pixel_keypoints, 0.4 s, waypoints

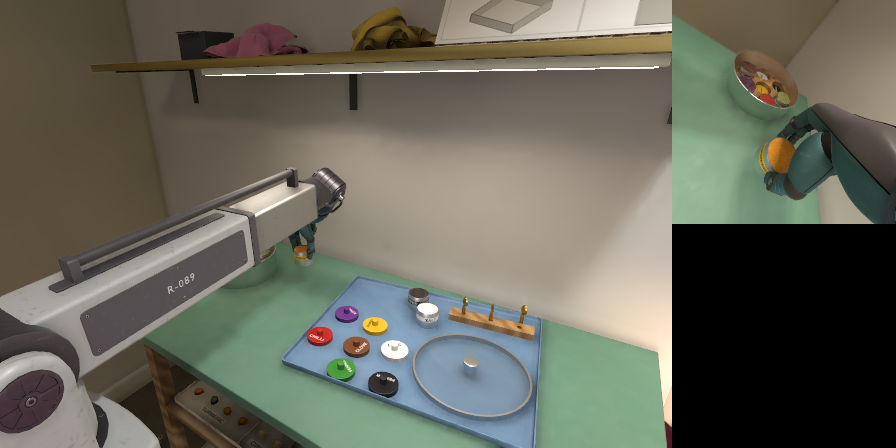R -90 71 1059, 4 93 37, -59 -28 76, 45, tips 15 14 122, 24 74 123, 6 74 123, -8 28 65, -17 31 56. Base. Camera 586, -3 -93 -38

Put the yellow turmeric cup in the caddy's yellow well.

R424462558432525563425517551t501519496i499489498m500488497r500500499l500500500 B500500500
